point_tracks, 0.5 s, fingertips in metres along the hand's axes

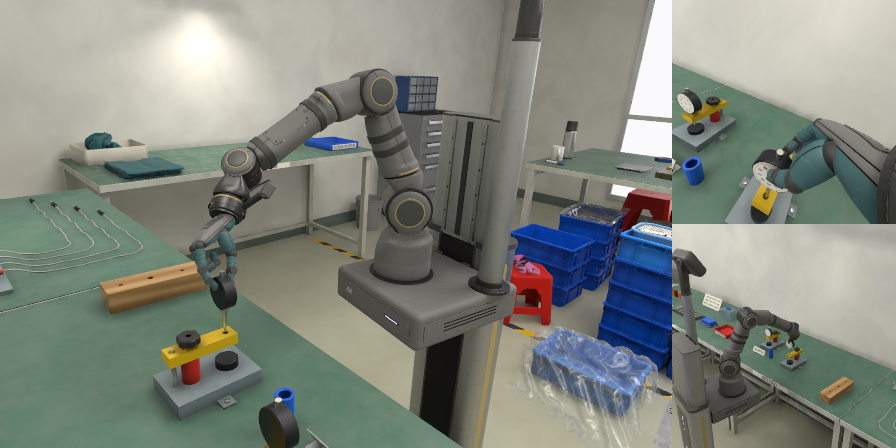R -187 94 767, 30 95 -7, -74 19 -64, 7, tips 13 26 104, 13 53 105, 6 38 53. Base. Camera 1324, 3 -95 -32
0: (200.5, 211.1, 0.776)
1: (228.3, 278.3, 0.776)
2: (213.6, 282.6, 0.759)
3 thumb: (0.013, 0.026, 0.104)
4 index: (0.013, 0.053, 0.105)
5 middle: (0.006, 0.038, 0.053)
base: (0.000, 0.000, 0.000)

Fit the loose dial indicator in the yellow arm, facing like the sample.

0: (200.8, 219.1, 0.781)
1: (226.7, 286.4, 0.778)
2: (215.8, 289.7, 0.765)
3 thumb: (0.015, 0.040, 0.099)
4 index: (0.015, 0.039, 0.100)
